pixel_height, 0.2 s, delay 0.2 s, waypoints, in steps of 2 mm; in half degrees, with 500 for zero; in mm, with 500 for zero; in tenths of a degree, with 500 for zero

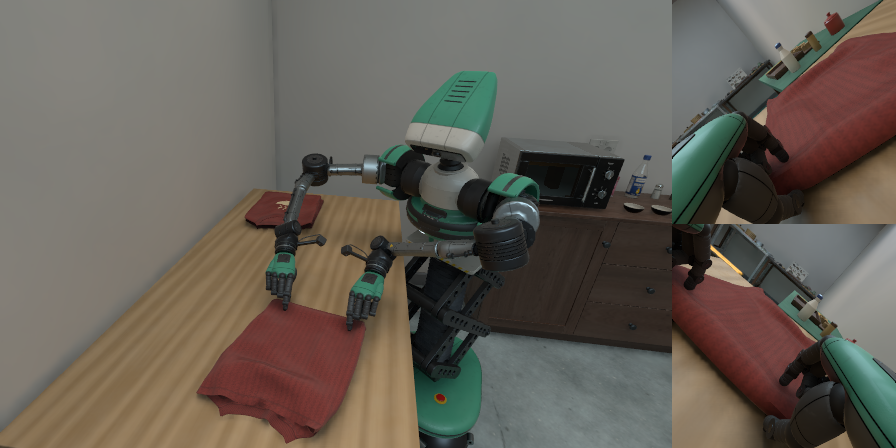R -107 607 792, 0 90 -43, 0 -43 -90, 22, tips 15 21 125, 15 72 125, 7 44 74, -10 40 66, -22 39 60. L 72 609 722, -17 90 -40, 36 43 83, 20, tips 15 -23 124, 16 -72 125, 6 -43 74, -10 -40 66, -22 -39 60. Base. Camera 1434, 2 42 91, 100 -4 0

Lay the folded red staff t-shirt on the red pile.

R285303413501500500499t500500500i500500500m500500500r500501499l501500499 L352323412500500500489t500493499i500507499m500500495r500500495l501500497 B500500500
